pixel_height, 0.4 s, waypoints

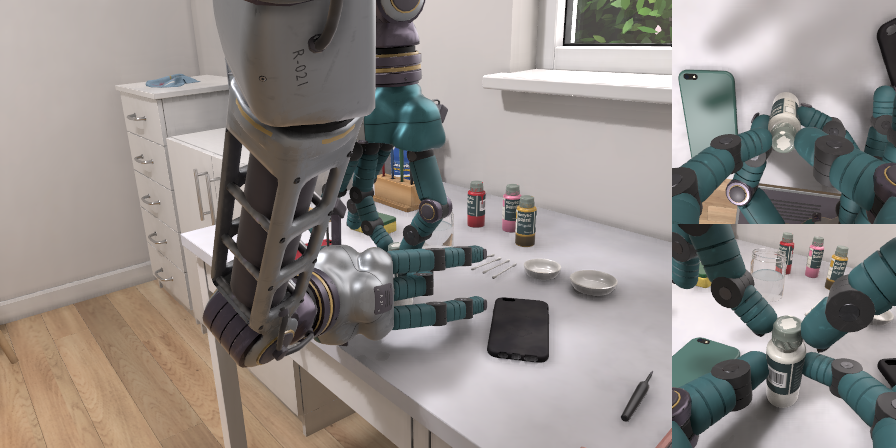R 68 386 829, 50 27 82, 87 -11 -49, 26, tips 0 -27 231, 37 125 233, 0 27 233, -37 125 232. L 73 329 839, 0 100 0, 70 -1 -72, 20, tips 0 25 231, 37 -126 232, 0 -23 235, -37 -142 225. Camera 440, -2 34 94, 100 6 0

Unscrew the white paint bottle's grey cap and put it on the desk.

R395278049499500500485t500528488i500500500m500451474r500500500 L396234117501478500485t500479491i500501501m500536483r500499499
